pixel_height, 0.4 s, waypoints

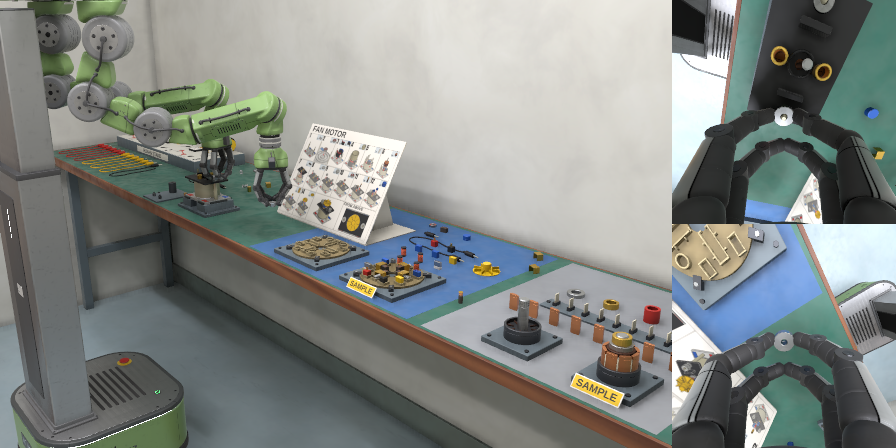R -185 531 1895, -1 100 -1, -99 -1 -15, 16, tips 19 -16 147, 18 16 146, -18 6 143, -18 -6 143. L -373 522 2143, -1 100 1, 57 0 82, 15, tips 19 15 146, 18 -16 146, -18 -4 143, -18 5 143. Base. Camera 641, 0 30 95, 100 2 0

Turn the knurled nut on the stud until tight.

R271199110500500500485t500512495i496482493m500494497r500506497 L217175120500528500485t499471484i500540475m500531478r500468478 B500500500
